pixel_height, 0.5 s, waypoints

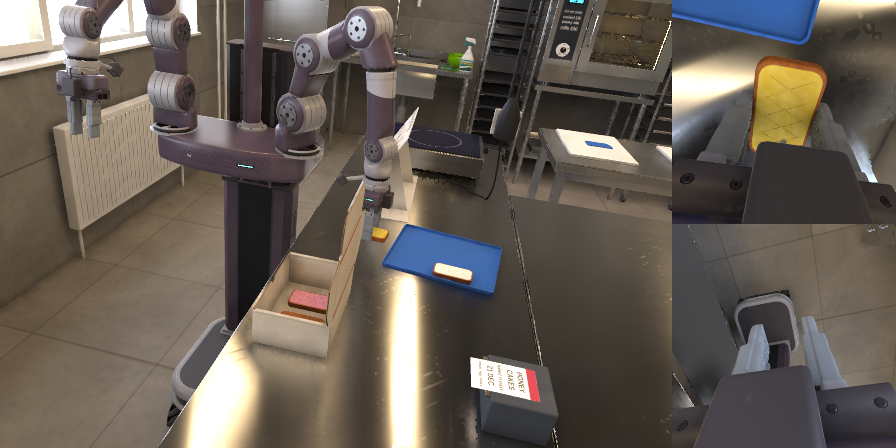R -524 375 1086, -4 99 -12, -97 -1 26, 34. L 145 603 1158, 1 100 1, -35 1 -94, 55. Base. Camera 691, 4 46 89, 100 -9 0

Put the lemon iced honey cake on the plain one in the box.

R084129317500500500500 L329231120500492501492 B500500500
